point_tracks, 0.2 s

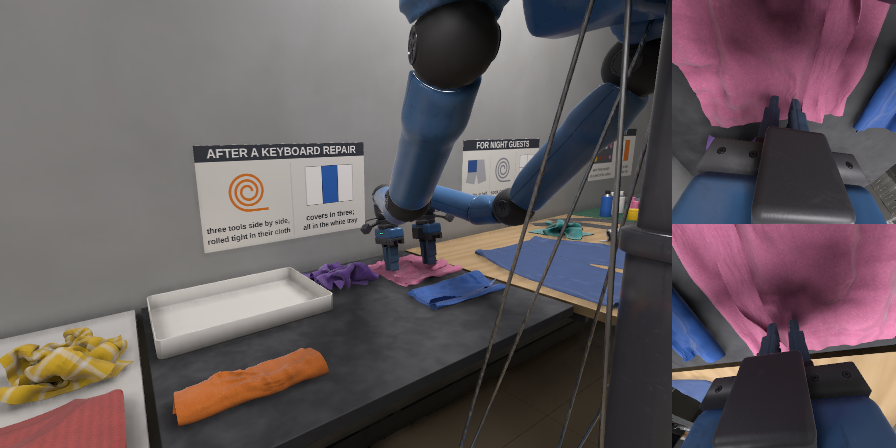R 308 119 1173, 12 99 6, -39 -1 92, 17. L 177 134 1119, 11 99 6, 39 1 -92, 16. Base. Camera 388, -4 -98 -20
0: (424.7, 223.2, 1.165)
1: (431.9, 259.8, 1.155)
2: (424.9, 258.6, 1.190)
10: (387.1, 227.8, 1.112)
11: (394.2, 266.2, 1.102)
12: (388.0, 264.8, 1.136)
base: (0.000, 0.000, 0.000)

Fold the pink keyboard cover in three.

0: (424.8, 219.1, 1.161)
1: (432.3, 255.9, 1.151)
2: (424.8, 254.7, 1.187)
10: (387.2, 223.7, 1.109)
11: (394.4, 262.2, 1.099)
12: (388.2, 260.9, 1.133)
